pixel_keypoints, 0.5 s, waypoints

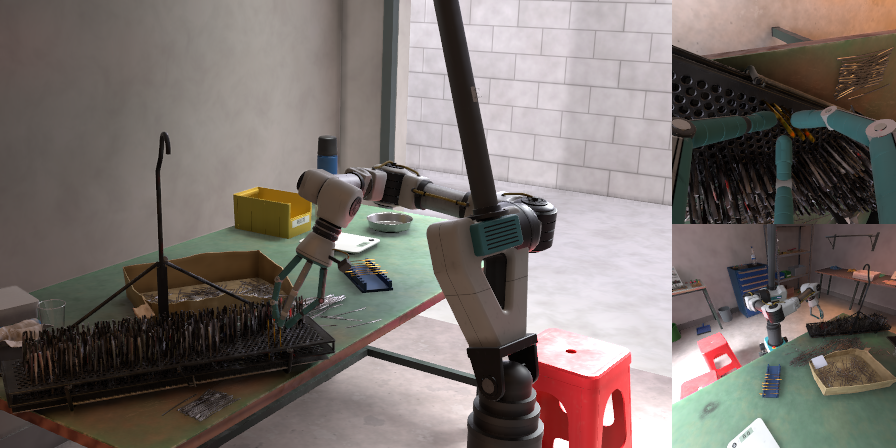R -115 209 1938, -44 90 4, -82 -38 -44, 16, tips 0 -15 199, 12 7 199, -13 7 199. Base. Camera 843, 1 -96 -27

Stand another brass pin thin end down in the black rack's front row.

R506525520489601523477592532t500502500i499499500m502498500
